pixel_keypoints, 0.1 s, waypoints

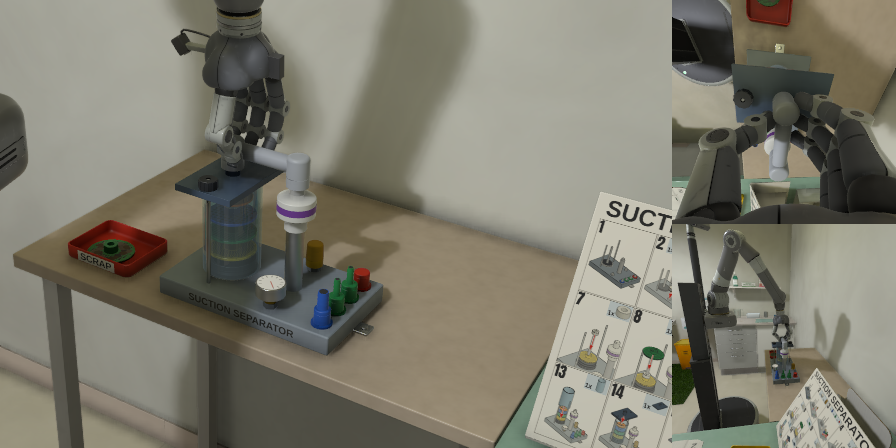R -134 -111 1355, -4 83 55, 44 -48 75, 19, tips 0 -22 175, 30 21 177, 0 21 178, -30 19 177. Base. Camera 782, 6 -88 -47

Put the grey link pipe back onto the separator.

R404269501396396497416373504t500490500i500510500m500510500r500510500 B500500500
